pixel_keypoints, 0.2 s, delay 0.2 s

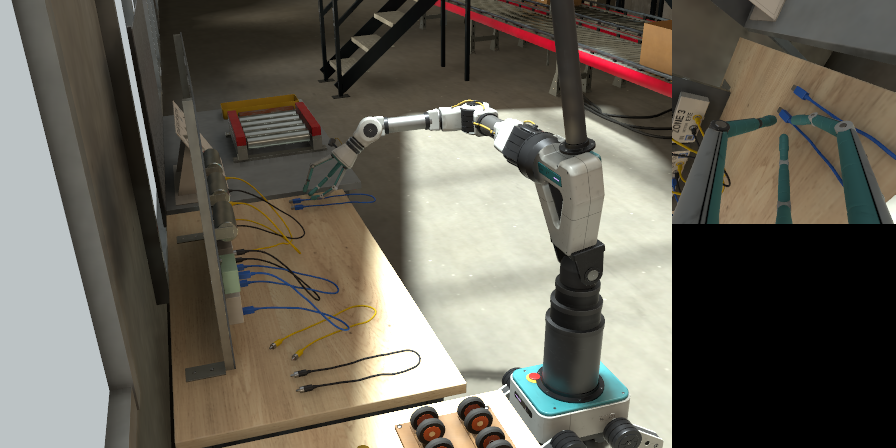R -86 -104 2412, -68 71 16, 70 57 44, 26, tips 0 -20 200, 17 10 200, -17 10 200. Base. Camera 986, -7 -90 -43

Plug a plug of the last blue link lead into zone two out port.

R490422499462455501469464499t500501500i500500500m500500500 B500500500
